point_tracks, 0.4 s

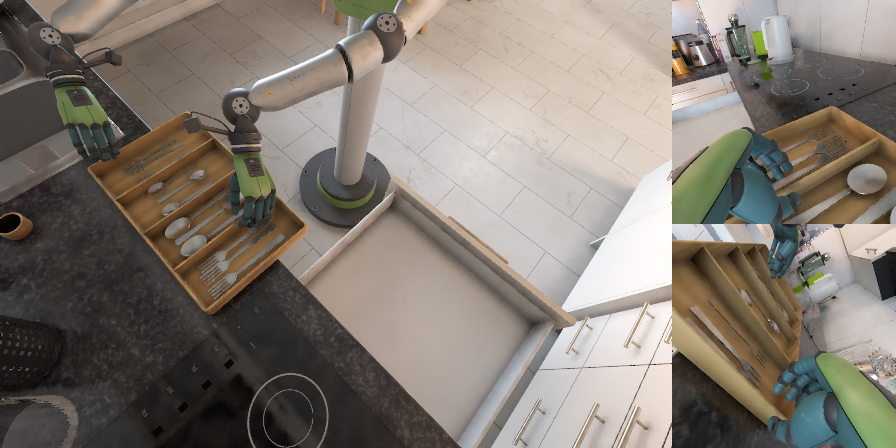R -536 -171 736, -21 73 65, 69 58 -43, 25, tips 15 28 124, 26 67 125, 4 70 125, -12 71 121, -28 67 110. L -209 -17 689, -38 70 60, -60 -68 42, 23, tips 15 -28 124, 22 -66 126, 5 -66 125, -13 -62 121, -28 -66 109. Camera 801, 6 -44 -90
0: (88.3, 98.4, 0.658)
1: (100.1, 144.9, 0.746)
2: (107.5, 154.2, 0.726)
3: (0.015, 0.028, 0.124)
4: (0.026, 0.067, 0.125)
5: (0.004, 0.070, 0.125)
6: (-0.012, 0.071, 0.121)
7: (-0.028, 0.067, 0.110)
10: (251.4, 170.8, 0.617)
11: (234.3, 208.5, 0.698)
12: (243.7, 221.8, 0.680)
13: (0.015, -0.028, 0.124)
14: (0.022, -0.066, 0.126)
15: (0.005, -0.066, 0.125)
16: (-0.013, -0.062, 0.121)
17: (-0.028, -0.066, 0.109)

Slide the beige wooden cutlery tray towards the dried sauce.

0: (117.9, 78.4, 0.653)
1: (125.8, 126.6, 0.743)
2: (135.2, 137.0, 0.721)
3: (0.015, 0.024, 0.124)
4: (0.021, 0.070, 0.126)
5: (0.004, 0.072, 0.125)
7: (-0.028, 0.072, 0.110)
10: (260.0, 152.7, 0.595)
11: (240.3, 191.6, 0.680)
12: (251.8, 208.2, 0.658)
13: (0.015, -0.023, 0.124)
14: (0.021, -0.070, 0.126)
15: (0.004, -0.071, 0.125)
16: (-0.013, -0.070, 0.122)
17: (-0.028, -0.073, 0.109)
